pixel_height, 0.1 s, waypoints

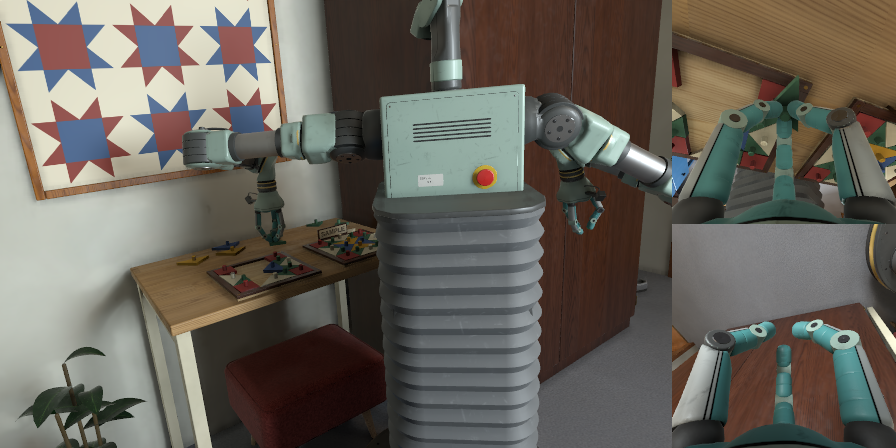R 658 390 1223, 26 96 10, -93 23 30, 22, tips 0 -19 146, 16 9 146, -16 9 146. L -233 387 1369, -1 100 0, 13 0 99, 7, tips 0 13 146, 9 -5 146, -10 -5 146. Base. Camera 462, -2 26 97, 100 9 0

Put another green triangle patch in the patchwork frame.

R581225072500500500501t500500500i500500500m500500500 L264248074499574500493t500493496i490506494m510505494 B500500500
